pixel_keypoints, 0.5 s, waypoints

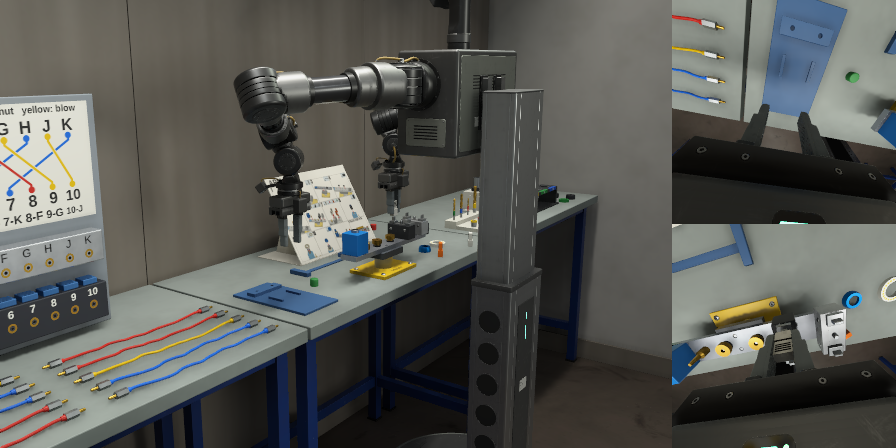R 183 -47 2218, 1 98 22, 62 -18 77, 21. L -117 41 1815, 1 98 22, 61 -18 77, 41. Base. Camera 613, -1 -98 -22

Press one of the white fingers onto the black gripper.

R556425501555481505558479497 L453454500462519500446525500 B500500500
